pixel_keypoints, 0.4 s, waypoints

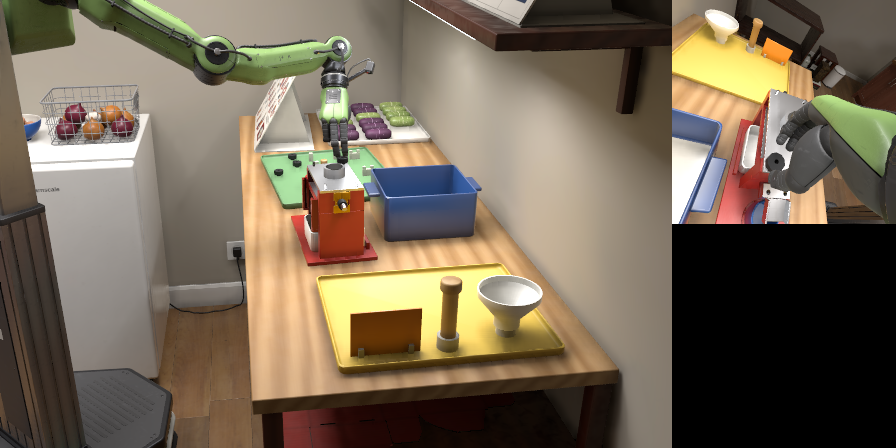R 16 -177 1757, 9 89 45, -14 46 -88, 35, tips 15 22 124, 24 72 125, 6 72 125, -10 40 66. Base. Camera 763, -1 -91 -40

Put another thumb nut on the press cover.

R503303496507371499504385495t500495500i500504500m500504500r500500500 B500500500
